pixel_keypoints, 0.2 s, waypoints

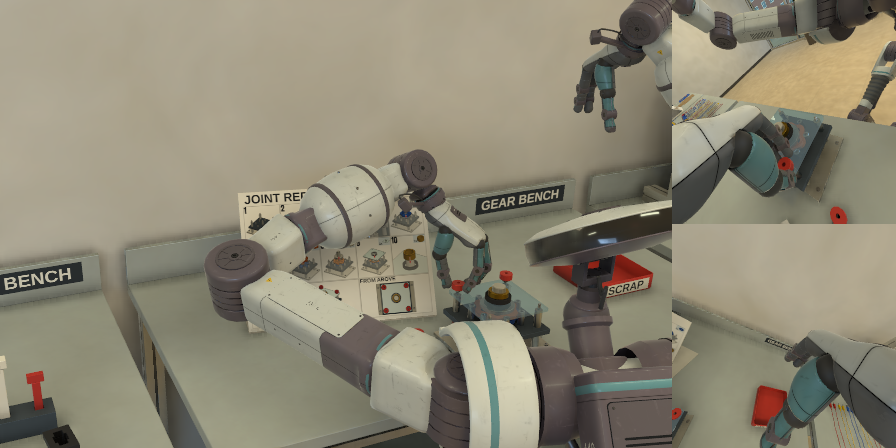R 540 -228 1833, -2 92 40, -14 -40 91, 119, tips 21 -13 152, 30 130 154, 6 130 155. L 256 118 1841, -3 93 37, -98 -10 17, 22, tips 23 -35 154, 34 -77 155, 8 -77 154. Base. Camera 959, 2 -92 -39

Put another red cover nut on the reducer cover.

R765250500771350500744321500m500500500 L627488495610566495633570495t499502500i500497500m500497500 B500500500
